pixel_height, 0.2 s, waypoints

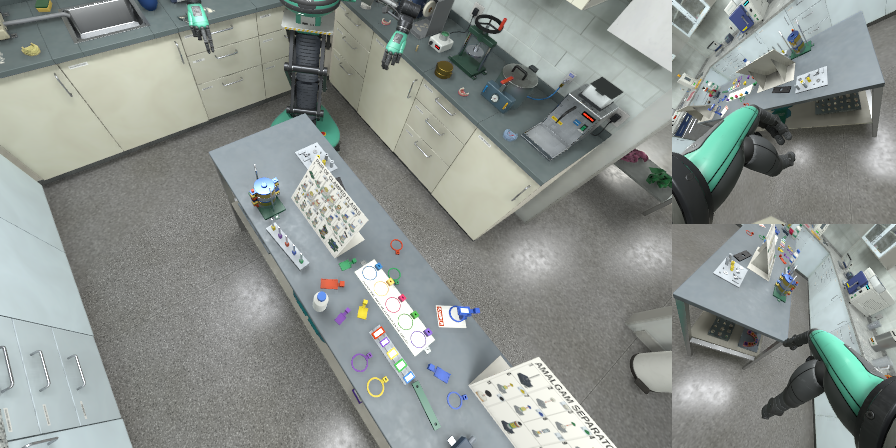R -473 893 1335, 0 100 0, 34 0 -94, 96, tips 15 -12 123, 23 103 125, 6 106 125, -10 40 66, -22 39 59. L 327 892 1294, 0 100 0, 44 0 90, 18, tips 15 -31 124, 23 -64 125, 6 -63 125, -10 -40 66, -22 -39 59. Base. Camera 1214, 9 88 46, 99 -10 0

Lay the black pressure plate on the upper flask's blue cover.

R207041321500500500500t500500500i500502499m500500500r500500500l500500500 L386064321t500501500i500500500m500500500r500500500l500500500 B488532478
